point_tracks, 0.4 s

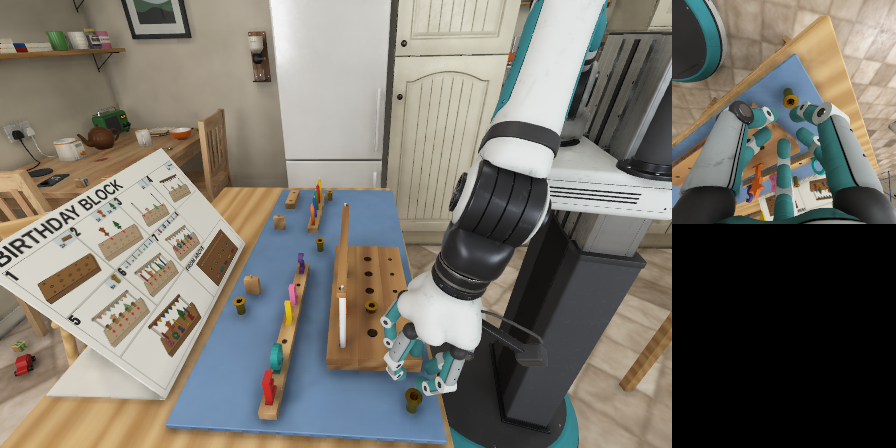R 108 191 434, -19 84 51, -98 -19 -5, 33, tips 0 -24 147, 23 -7 147, 14 20 147, -15 20 147, -24 -7 147. Base. Camera 473, -2 -86 -51
0: (445.5, 299.7, 0.372)
1: (432.0, 364.9, 0.436)
2: (394.6, 358.5, 0.433)
3: (0.000, -0.024, 0.147)
4: (0.023, -0.007, 0.147)
5: (0.014, 0.020, 0.147)
6: (-0.015, 0.020, 0.147)
7: (-0.024, -0.007, 0.147)
base: (0.000, 0.000, 0.000)

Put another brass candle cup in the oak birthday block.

0: (449.2, 323.1, 0.366)
1: (435.0, 386.4, 0.429)
2: (397.4, 380.0, 0.426)
3: (0.000, -0.025, 0.147)
4: (0.024, -0.008, 0.147)
7: (-0.024, -0.008, 0.147)
